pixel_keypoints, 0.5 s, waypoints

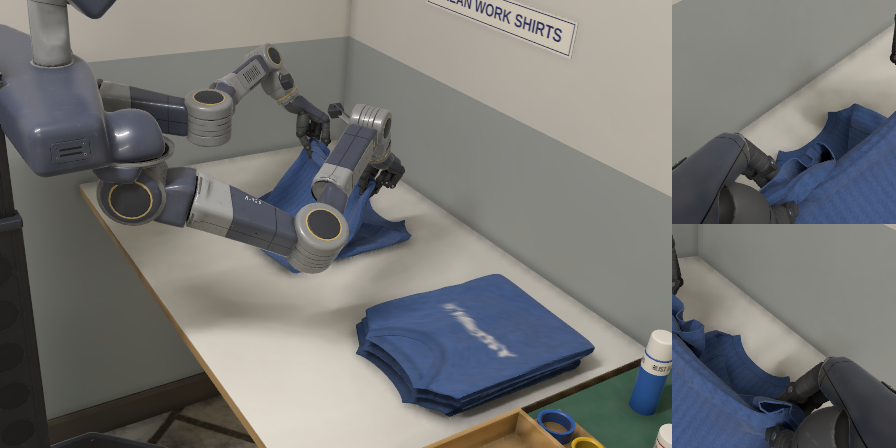R 66 -72 1720, -29 76 58, 64 -30 71, 0, tips 19 41 123, 25 54 126, 5 47 123, -10 43 56, -22 42 51. L -54 -164 1875, -2 98 22, -95 6 -31, 0, tips 16 -43 122, 19 -58 126, 5 -54 125, -10 -43 56, -22 -42 51. Base. Camera 1692, 7 -88 -47

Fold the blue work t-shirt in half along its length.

R561397521537465517542462518t501534481i493479490m500487492r500500500l501500500 L489332519482408516490408516t504470483i501522490m500517489r500500500l501501501 B500500500
